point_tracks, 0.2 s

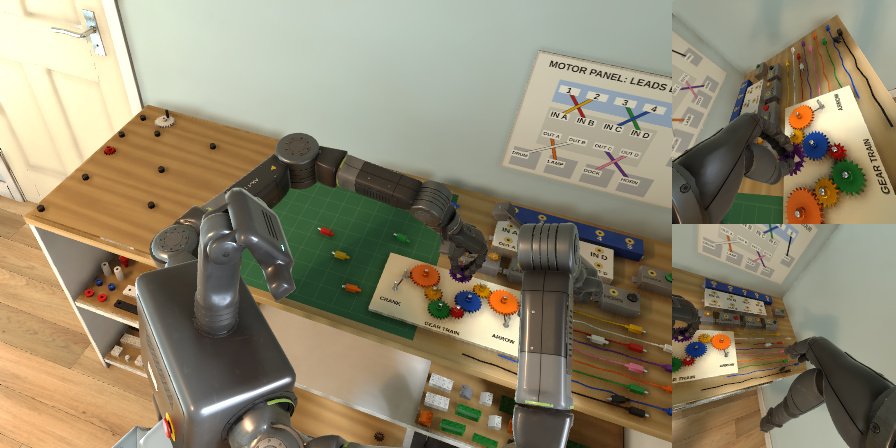R 362 125 921, -4 69 72, 87 -33 37, 96, tips 15 -12 123, 21 106 124, 4 106 125, -13 107 122, -28 104 102. L 291 103 1251, -5 69 72, -100 0 -6, 8, tips 15 -34 124, 24 -57 125, 6 -58 126, -10 -43 56, -22 -42 51. Base. Camera 1058, 4 -69 -72
0: (574.0, 250.0, 0.835)
1: (523.3, 309.9, 0.900)
2: (572.9, 283.9, 0.943)
3: (0.015, -0.012, 0.123)
4: (0.021, 0.106, 0.124)
5: (0.004, 0.106, 0.125)
6: (-0.013, 0.107, 0.122)
7: (-0.028, 0.104, 0.102)
10: (473.6, 232.2, 1.165)
11: (455.6, 267.8, 1.251)
12: (467.7, 267.7, 1.252)
13: (0.015, -0.034, 0.124)
14: (0.024, -0.057, 0.125)
15: (0.006, -0.058, 0.126)
16: (-0.010, -0.043, 0.056)
17: (-0.022, -0.042, 0.051)
base: (0.000, 0.000, 0.000)

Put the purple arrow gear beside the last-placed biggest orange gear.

0: (574.3, 250.2, 0.835)
1: (523.5, 310.2, 0.900)
2: (573.1, 284.2, 0.943)
10: (498.7, 247.9, 1.136)
11: (480.5, 282.8, 1.222)
12: (489.4, 283.2, 1.222)
13: (0.014, -0.042, 0.122)
14: (0.023, -0.055, 0.125)
15: (0.006, -0.052, 0.123)
16: (-0.011, -0.043, 0.056)
17: (-0.021, -0.041, 0.052)
